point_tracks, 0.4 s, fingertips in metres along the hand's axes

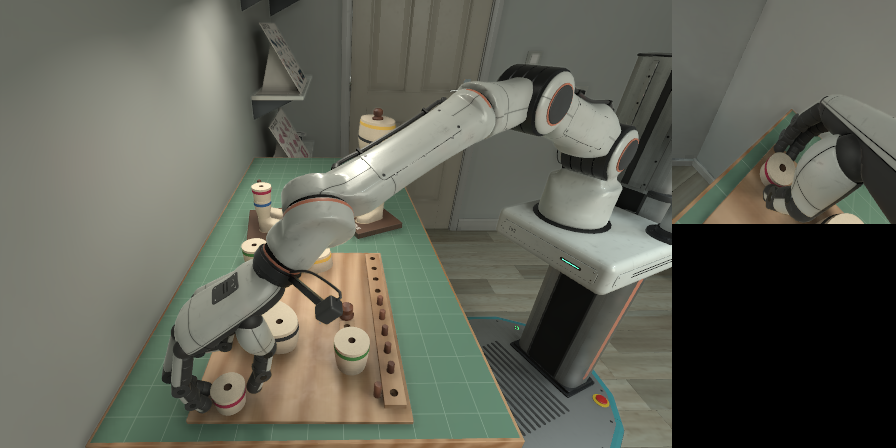R -155 235 491, -4 88 48, -96 10 -27, 47, tips 22 31 176, 34 100 178, 9 99 178, -14 57 94, -30 56 85. Base. Camera 492, 1 -87 -50
0: (216.8, 325.3, 0.434)
1: (250.8, 381.1, 0.501)
2: (202.2, 391.8, 0.482)
3 thumb: (0.022, 0.031, 0.176)
4 index: (0.034, 0.100, 0.178)
5 middle: (0.009, 0.099, 0.178)
6 ring: (-0.014, 0.057, 0.094)
7 little: (-0.030, 0.056, 0.085)
base: (0.000, 0.000, 0.000)

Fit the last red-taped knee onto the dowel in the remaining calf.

0: (216.1, 319.8, 0.432)
1: (248.3, 377.1, 0.498)
2: (203.8, 386.8, 0.481)
4 index: (0.034, 0.093, 0.178)
5 middle: (0.009, 0.096, 0.178)
